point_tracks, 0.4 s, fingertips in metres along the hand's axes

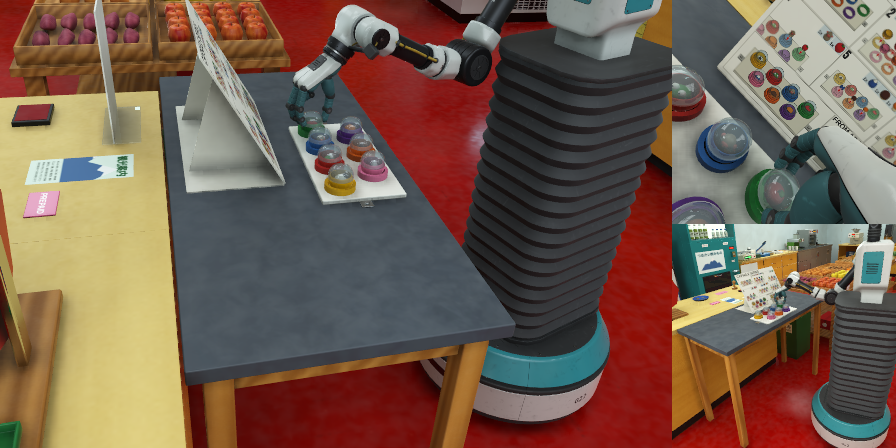R -53 -238 1451, -6 84 54, -88 21 -43, 41, tips 15 18 125, 24 73 125, 6 75 125, -11 43 56, -22 42 51. Base. Camera 1463, 5 -84 -55
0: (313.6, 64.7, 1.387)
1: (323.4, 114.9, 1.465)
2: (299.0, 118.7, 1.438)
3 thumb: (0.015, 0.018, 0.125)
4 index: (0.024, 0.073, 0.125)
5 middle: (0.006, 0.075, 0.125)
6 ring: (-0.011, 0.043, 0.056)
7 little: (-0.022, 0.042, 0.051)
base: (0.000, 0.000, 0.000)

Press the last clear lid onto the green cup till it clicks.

0: (313.9, 69.0, 1.393)
1: (321.0, 119.2, 1.467)
2: (302.7, 122.2, 1.448)
3 thumb: (0.018, 0.052, 0.114)
4 index: (0.022, 0.056, 0.121)
5 middle: (0.006, 0.058, 0.120)
6 ring: (-0.010, 0.043, 0.056)
7 little: (-0.021, 0.041, 0.051)
